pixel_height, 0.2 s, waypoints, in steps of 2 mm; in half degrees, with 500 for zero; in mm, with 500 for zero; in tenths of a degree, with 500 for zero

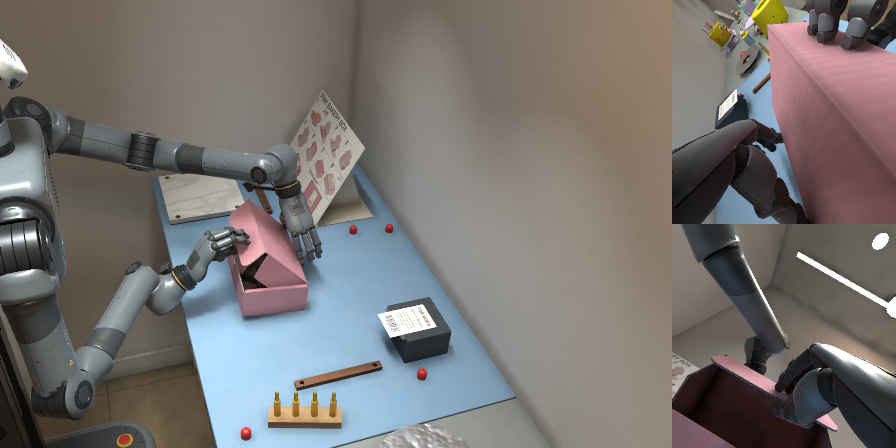R -189 1042 1292, 86 14 49, 13 -99 5, 14, tips 15 34 124, 25 60 125, 6 69 128, -14 68 123. L -59 1107 1380, 4 96 27, -47 -22 85, 96, tips 17 13 122, 29 -108 123, 6 -107 125, -18 -107 121. Base. Camera 2059, 2 60 80, 100 -4 0

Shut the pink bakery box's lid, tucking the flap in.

R239247500494499521493t502503498i500502499m500495497r500497498 L294243475499503502500t500500500i500497498m500500500r500500500 B500500500
